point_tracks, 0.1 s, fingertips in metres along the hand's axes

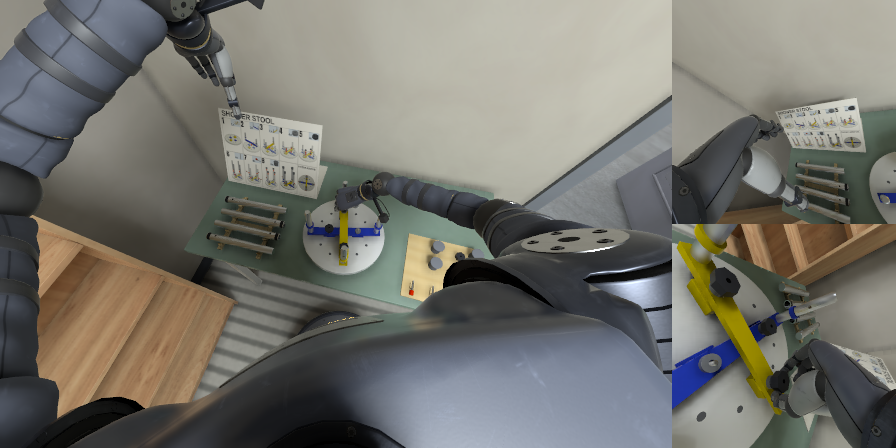R 31 -63 863, -9 11 99, -97 22 -11, 15, tips 14 26 124, 15 68 126, 7 44 69, -10 41 63, -22 41 56. L -211 -263 457, 0 47 88, 34 83 -44, 96, tips 15 12 123, 21 -106 124, 4 -106 125, -13 -107 122, -28 -104 102. Base. Head -20 62. Camera 820, 0 -47 -88
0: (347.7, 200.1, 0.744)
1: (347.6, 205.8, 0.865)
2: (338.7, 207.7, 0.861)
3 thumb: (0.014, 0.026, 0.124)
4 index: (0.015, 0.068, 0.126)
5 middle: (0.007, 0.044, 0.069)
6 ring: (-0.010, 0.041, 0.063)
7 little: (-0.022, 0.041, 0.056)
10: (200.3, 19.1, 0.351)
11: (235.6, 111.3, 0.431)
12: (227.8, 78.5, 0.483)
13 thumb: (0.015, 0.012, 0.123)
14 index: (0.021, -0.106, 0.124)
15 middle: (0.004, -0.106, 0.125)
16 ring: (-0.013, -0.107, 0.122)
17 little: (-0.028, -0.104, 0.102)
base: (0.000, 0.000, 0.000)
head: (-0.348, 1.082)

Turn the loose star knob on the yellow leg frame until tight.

0: (347.8, 200.2, 0.743)
1: (348.3, 205.8, 0.864)
2: (337.9, 208.1, 0.860)
3 thumb: (0.017, 0.022, 0.124)
4 index: (0.014, 0.071, 0.126)
5 middle: (0.006, 0.044, 0.069)
6 ring: (-0.010, 0.041, 0.062)
7 little: (-0.021, 0.041, 0.056)
10: (200.1, 19.2, 0.351)
11: (235.5, 111.4, 0.431)
12: (227.7, 78.6, 0.482)
head: (-0.345, 1.081)
